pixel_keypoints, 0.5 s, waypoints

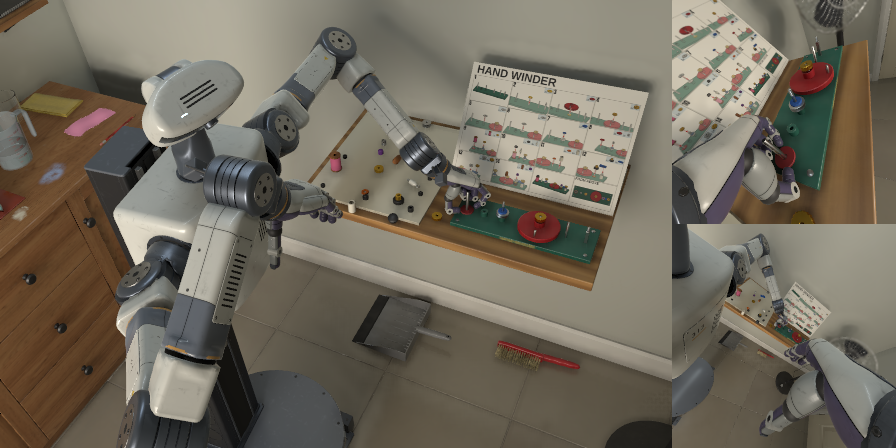R -61 19 1032, 8 71 70, 53 -63 57, 96, tips 15 -12 123, 21 106 124, 4 106 125, -13 107 122, -28 104 102. L 332 -33 1677, 16 80 57, -97 25 -7, 22, tips 17 -22 106, 18 -72 108, 6 -45 62, -9 -42 56, -22 -42 50. Base. Camera 1186, -9 -71 -70

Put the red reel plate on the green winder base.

R450430500 L627411492620475492639468493t499504501i500499500m500501501r500500500l501501500 B500500500
